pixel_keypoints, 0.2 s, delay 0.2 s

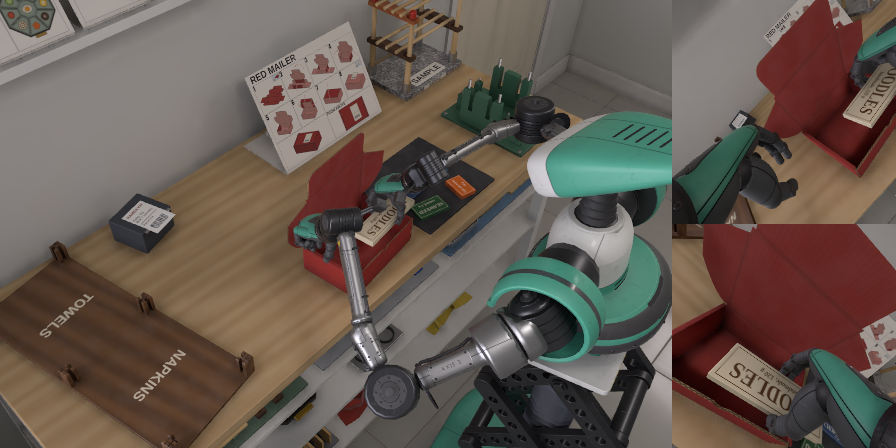R 125 -25 1721, 0 70 71, -80 -43 43, 53, tips 14 11 124, 24 79 125, 6 79 125, -10 42 56, -22 41 51. L -33 60 1521, 0 69 72, 54 60 -58, 28, tips 15 -25 124, 24 -68 125, 7 -68 125, -10 -40 66, -21 -39 60. Base. Camera 1330, 0 -70 -71

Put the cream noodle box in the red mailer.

R536450484544511487524497483t501521497i499488498m500492498r500500500l500500500 L484482500491551499478528501t500500500i500500500m500500500r500500500l501500500 B500500500
